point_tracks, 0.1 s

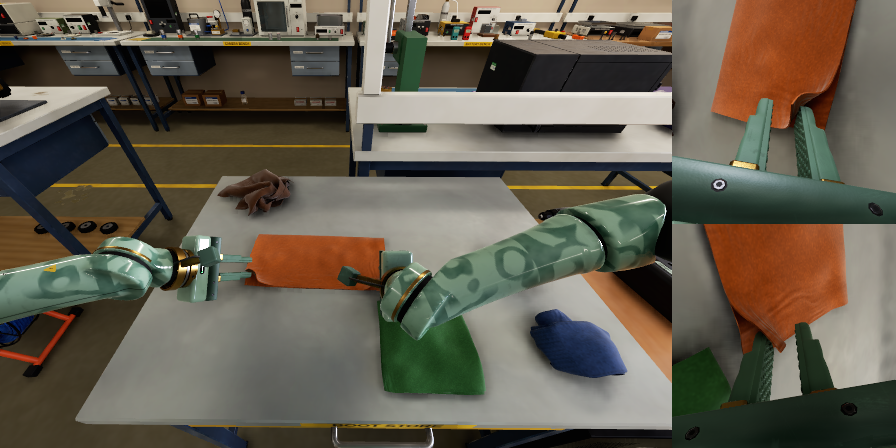R 100 107 527, 0 6 100, -1 -100 6, 20. L -192 91 536, 51 13 85, -1 99 -15, 20. Base. Head 0 43. Camera 1268, 0 -73 -68
0: (398.2, 285.7, 0.407)
1: (383.7, 284.6, 0.526)
2: (383.4, 265.0, 0.528)
10: (185.3, 267.2, 0.434)
11: (242.7, 276.0, 0.533)
12: (243.9, 256.7, 0.538)
base: (0.000, 0.000, 0.000)
head: (0.000, 0.752)

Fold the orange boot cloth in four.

0: (398.2, 285.8, 0.407)
1: (383.7, 284.5, 0.526)
2: (383.4, 264.9, 0.528)
10: (185.3, 267.3, 0.434)
11: (242.7, 276.0, 0.533)
12: (243.9, 256.7, 0.538)
